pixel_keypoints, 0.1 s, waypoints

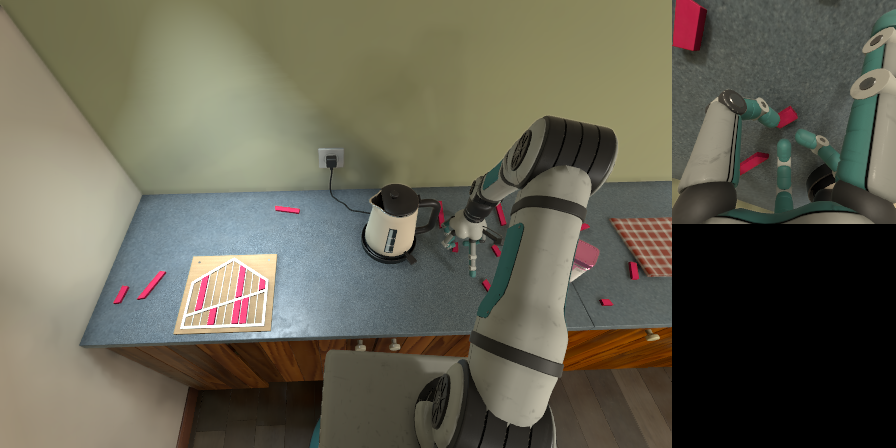R 393 63 1036, 0 59 81, -98 -15 10, 27, tips 0 -22 133, 113 -36 129, 13 17 133, -12 17 132, -108 -35 133. Base. Camera 905, 0 -59 -81

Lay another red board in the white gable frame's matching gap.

R631496504625529504613527503i499500501m500500500r501499500l496499496 B500499500
